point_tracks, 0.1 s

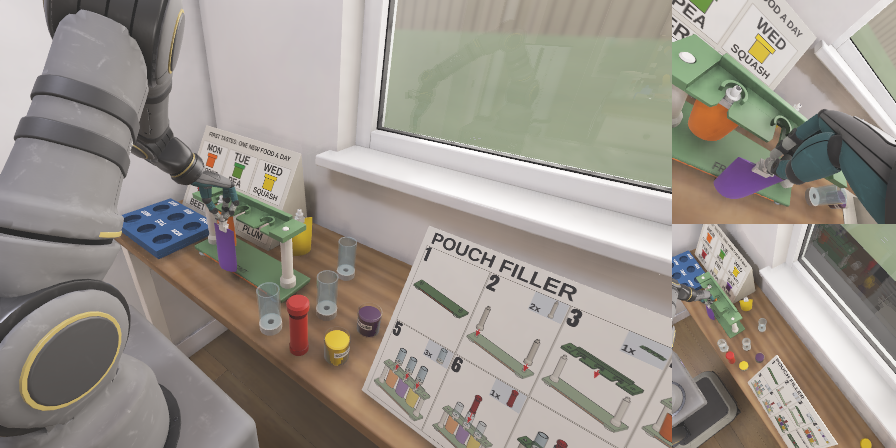R -250 -23 724, -4 86 50, 79 -28 54, 2, tips 12 32 105, 17 47 106, 3 46 105. Base. Camera 532, 4 -86 -51
0: (211.8, 159.8, 0.663)
1: (215.2, 213.9, 0.718)
2: (224.9, 211.3, 0.730)
3: (0.012, 0.032, 0.105)
4: (0.017, 0.047, 0.106)
5: (0.003, 0.046, 0.105)
base: (0.000, 0.000, 0.000)

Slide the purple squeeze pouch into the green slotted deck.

0: (211.6, 159.5, 0.663)
1: (215.4, 213.6, 0.718)
2: (224.4, 211.2, 0.729)
3: (0.014, 0.040, 0.102)
4: (0.017, 0.039, 0.104)
5: (0.004, 0.046, 0.105)
